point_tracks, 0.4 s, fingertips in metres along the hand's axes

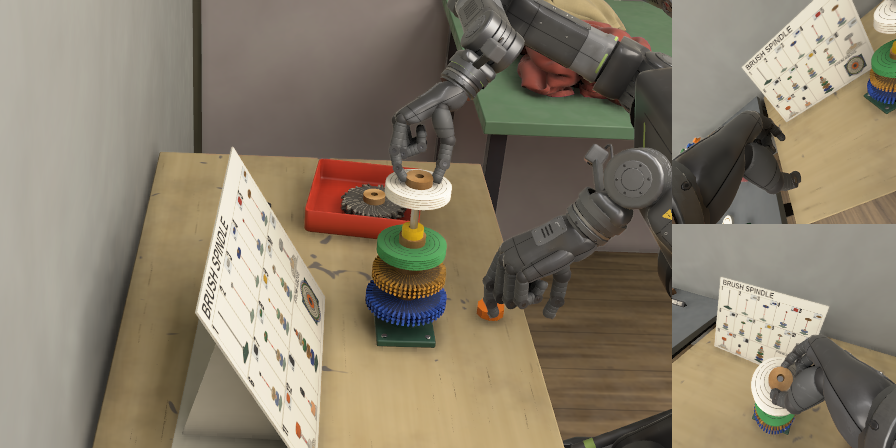R 120 -72 1613, -2 100 2, -100 -2 -7, 21, tips 15 22 124, 15 71 125, 6 45 63, -10 43 56, -22 42 51. L 228 104 1379, -6 85 52, 100 2 7, 36, tips 15 -12 124, 15 -81 125, 6 -44 74, -10 -40 66, -22 -39 59. Base. Camera 1027, 6 -86 -51
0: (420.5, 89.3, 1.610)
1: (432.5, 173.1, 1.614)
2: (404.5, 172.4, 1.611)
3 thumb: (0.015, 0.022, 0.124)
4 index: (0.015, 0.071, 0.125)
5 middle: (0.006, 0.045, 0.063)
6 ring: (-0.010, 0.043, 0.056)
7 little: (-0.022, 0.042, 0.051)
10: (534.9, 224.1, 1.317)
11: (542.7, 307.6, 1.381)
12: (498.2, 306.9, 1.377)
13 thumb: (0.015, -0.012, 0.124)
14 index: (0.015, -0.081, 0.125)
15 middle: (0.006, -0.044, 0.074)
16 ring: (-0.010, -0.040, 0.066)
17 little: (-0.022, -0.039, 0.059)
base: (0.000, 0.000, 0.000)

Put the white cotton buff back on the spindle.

0: (419.8, 95.0, 1.615)
1: (426.5, 178.5, 1.619)
2: (409.2, 178.1, 1.617)
3 thumb: (0.016, 0.038, 0.121)
4 index: (0.017, 0.055, 0.121)
7 little: (-0.021, 0.042, 0.052)
10: (534.9, 224.0, 1.317)
11: (542.5, 307.5, 1.381)
12: (498.2, 306.8, 1.377)
13 thumb: (0.016, -0.012, 0.124)
17 little: (-0.022, -0.040, 0.059)
